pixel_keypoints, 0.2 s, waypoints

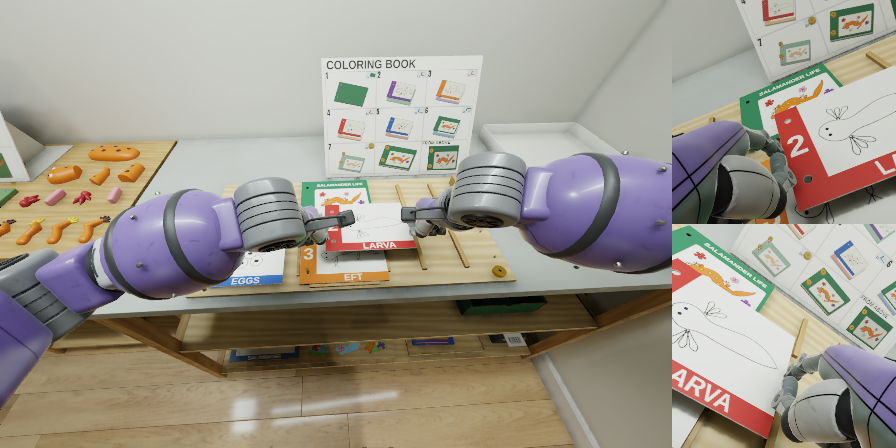R 171 40 483, 5 75 66, 6 -66 75, 0, tips 33 78 95, 29 109 121, 5 40 64, -10 38 59. L -32 53 480, 22 70 69, 15 67 -73, 0, tips 33 -78 95, 29 -110 121, 5 -40 64, -10 -38 59. Base. Head -3 49. Camera 458, 0 -65 -76

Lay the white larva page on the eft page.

R580475449569555456568543457t500500500i504499500m500500500r500500500 L441491451464565457464553459t500500500i503502501m500500500r500500500 E500500
